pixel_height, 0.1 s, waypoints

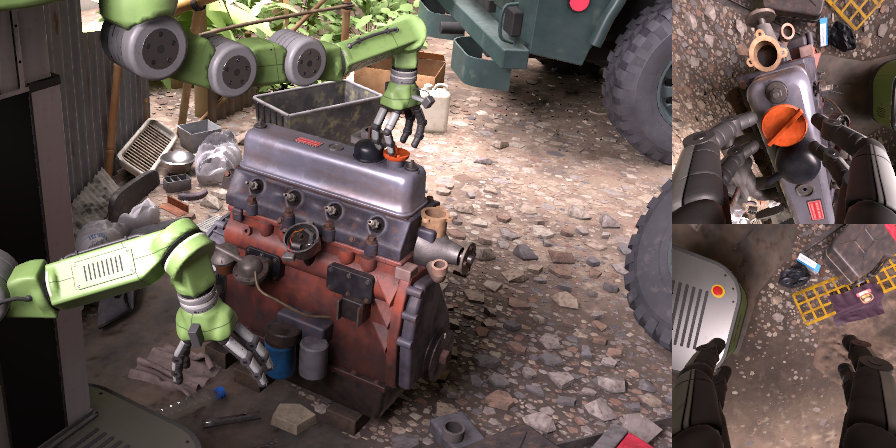R -139 870 1171, 21 97 14, 96 -18 -22, 126, tips 18 -74 147, 18 74 147, -18 74 147, -18 -74 147. L 181 724 1865, 0 100 1, -74 1 -67, 59, tips 18 37 147, 18 -38 147, -18 -38 146, -18 38 146. Camera 872, 2 45 89, 100 -5 0

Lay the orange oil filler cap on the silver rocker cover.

R221369003500500500500 L396146140500499500500t500500500i500500500m500500500r500500500
